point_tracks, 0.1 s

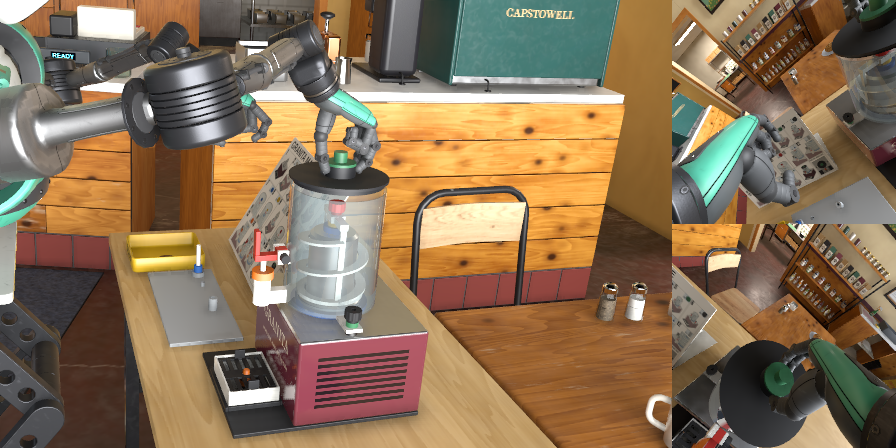R 9 -95 1330, -9 92 38, 87 -12 48, 43, tips 15 18 124, 24 77 125, 6 74 125, -10 42 56, -22 42 51. L -179 -143 1542, 4 92 39, -95 16 -28, 30, tips 16 -16 107, 16 -78 107, 6 -43 75, -10 -40 66, -21 -39 60. Base. Camera 790, 8 -93 -36
0: (347.8, 89.3, 1.284)
1: (323.5, 165.1, 1.315)
2: (357.6, 161.8, 1.345)
3: (0.015, 0.018, 0.124)
4: (0.024, 0.077, 0.125)
5: (0.006, 0.074, 0.125)
6: (-0.010, 0.042, 0.056)
7: (-0.022, 0.042, 0.051)
10: (232.0, 80.9, 1.495)
11: (224.4, 146.9, 1.535)
12: (251.0, 143.3, 1.549)
13: (0.016, -0.016, 0.107)
14: (0.016, -0.078, 0.107)
15: (0.006, -0.043, 0.075)
16: (-0.010, -0.040, 0.066)
17: (-0.021, -0.039, 0.060)
base: (0.000, 0.000, 0.000)

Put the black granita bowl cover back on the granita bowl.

0: (347.8, 91.6, 1.281)
1: (327.7, 166.6, 1.318)
2: (353.6, 163.7, 1.341)
3: (0.017, 0.037, 0.120)
4: (0.022, 0.065, 0.123)
5: (0.006, 0.067, 0.123)
6: (-0.011, 0.042, 0.057)
7: (-0.021, 0.041, 0.052)
10: (231.9, 80.8, 1.495)
11: (224.2, 146.9, 1.535)
12: (251.0, 143.3, 1.549)
15: (0.007, -0.044, 0.074)
17: (-0.021, -0.039, 0.059)
